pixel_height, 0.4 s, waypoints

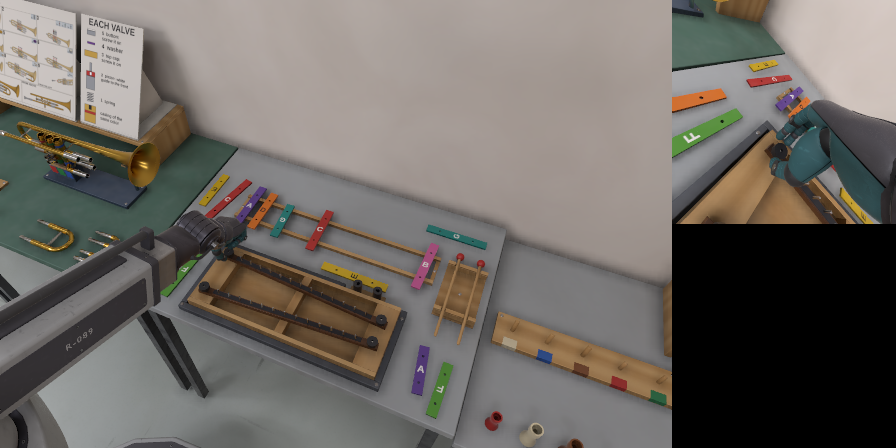R -264 929 701, 0 100 -2, 17 1 99, 28, tips 15 27 122, 23 69 123, 6 69 123, -8 31 78, -18 32 70. Base. Camera 1000, 0 76 65, 100 -1 0

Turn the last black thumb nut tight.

R226250064501397502499t500500500i500500500m500500500r500500500l501500500 B500500500
